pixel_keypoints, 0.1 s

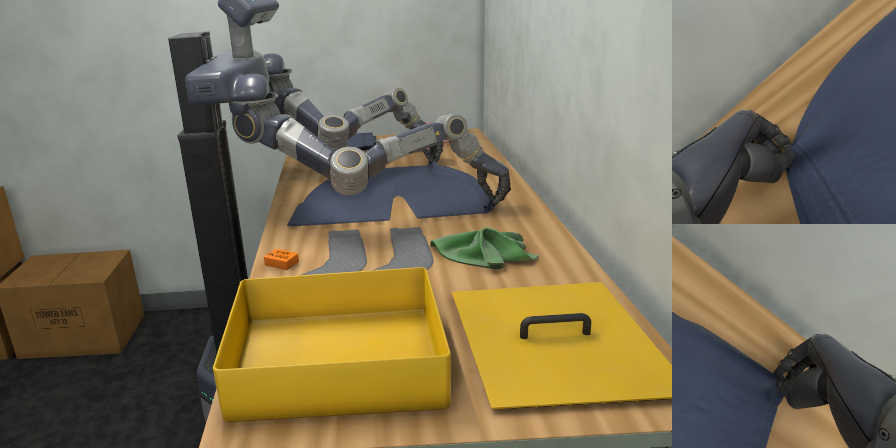R 425 -72 1689, 8 92 38, 100 -6 -5, 0, tips 15 47 121, 23 59 126, 3 55 125, -12 51 122, -28 52 109. L 320 -218 2092, 8 92 38, -100 6 4, 0, tips 20 -49 121, 22 -60 126, 4 -47 121, -12 -50 122, -27 -52 109. Base. Camera 639, -8 -92 -38

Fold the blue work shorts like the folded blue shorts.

R651387497646450497654450497t505531480i497475488m502488494r500500500l500500500 L591345498588398498594397498t501470480i497528487m500502499r500500500l500500500 B500500500
